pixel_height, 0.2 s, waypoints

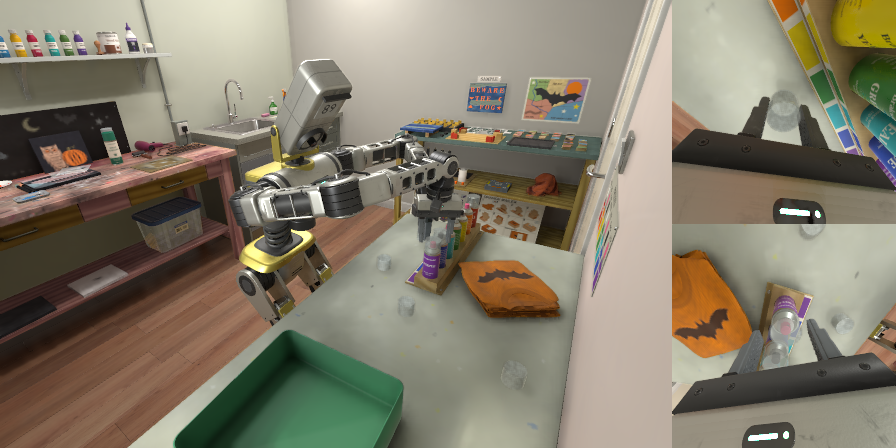R 256 471 828, 0 100 1, -99 0 12, 62. L 287 584 1058, 0 100 0, 16 0 -99, 40. Base. Camera 632, -2 45 89, 100 4 0

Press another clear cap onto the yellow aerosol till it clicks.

R438234179505511499500 L426221094500500500494 B500500500
